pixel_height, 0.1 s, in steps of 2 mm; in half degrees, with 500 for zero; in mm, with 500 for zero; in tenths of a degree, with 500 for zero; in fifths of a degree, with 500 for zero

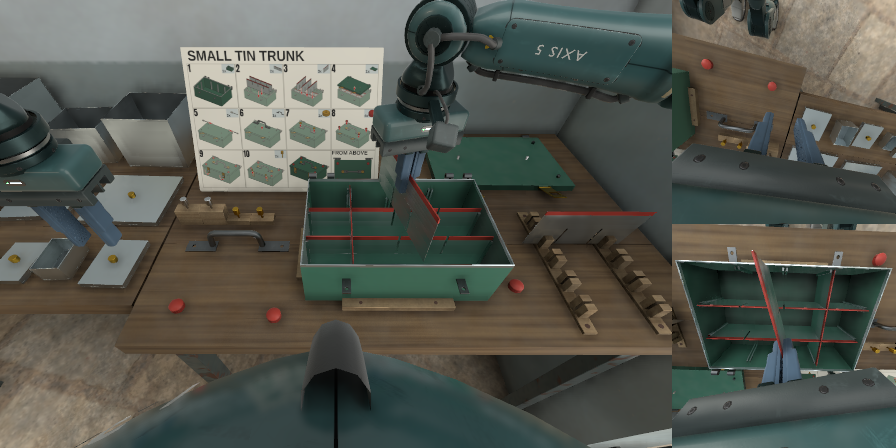R 106 302 356, 0 100 1, -97 0 -26, 1. L -307 295 246, 0 100 0, -100 0 0, 30. Base. Head 0 48. Camera 1285, 0 74 67, 100 0 0

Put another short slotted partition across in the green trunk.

R403184489500508500499 L094234495 B500500500 E500500
